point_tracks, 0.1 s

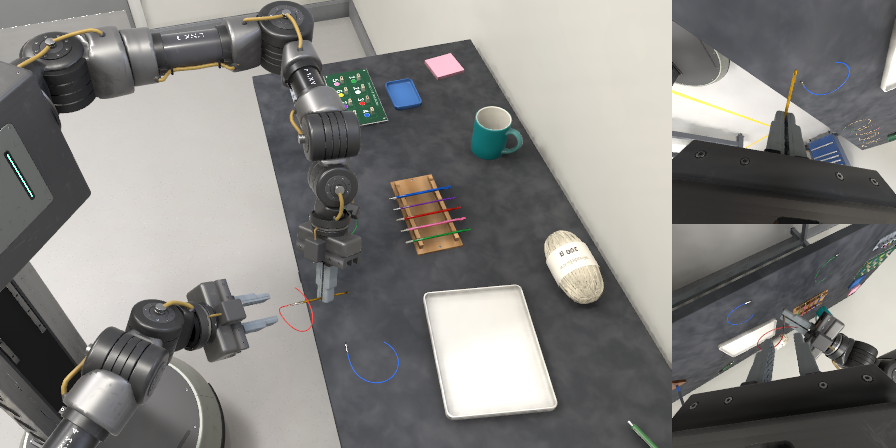R -114 138 1044, 66 -6 75, -36 -90 25, 28. L -18 123 1153, -6 93 36, 74 28 -61, 2. Camera 1081, -3 -62 -78
0: (203.3, 322.1, 0.954)
1: (268.9, 323.1, 1.038)
2: (258.8, 295.2, 1.050)
10: (328.4, 229.9, 1.110)
11: (329.2, 294.9, 1.146)
12: (320.0, 290.5, 1.160)

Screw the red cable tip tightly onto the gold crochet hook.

0: (203.0, 322.5, 0.954)
1: (272.1, 319.2, 1.032)
2: (254.8, 299.5, 1.056)
10: (328.4, 229.8, 1.110)
11: (328.8, 294.7, 1.147)
12: (320.4, 290.7, 1.159)
